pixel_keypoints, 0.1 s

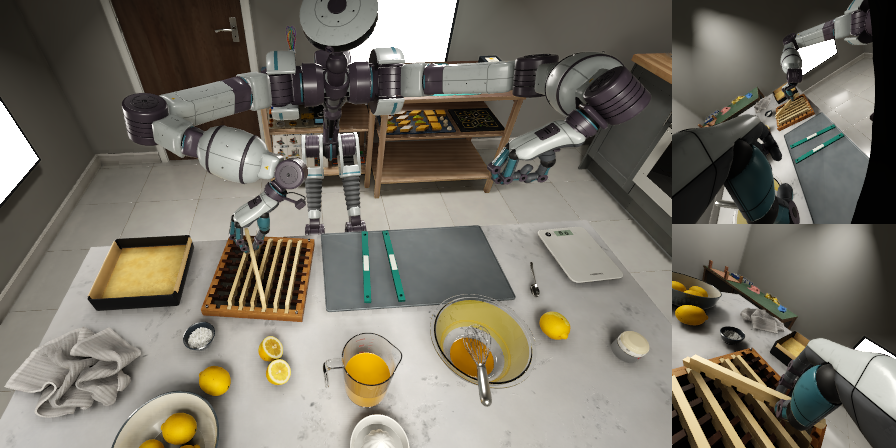R -251 63 1106, -14 80 58, -92 11 -37, 5, tips 21 45 153, 30 70 154, 5 70 154. L 421 -95 886, -1 71 70, 99 -7 8, 24, tips 24 -27 133, 25 -90 135, 8 -54 93. Base. Camera 913, 0 -72 -70

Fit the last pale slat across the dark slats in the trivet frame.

R406480503410530503404529508t501514495i499491497m500495498 L695372500686437500666439499t500500500i500500500m500500500 B500500500
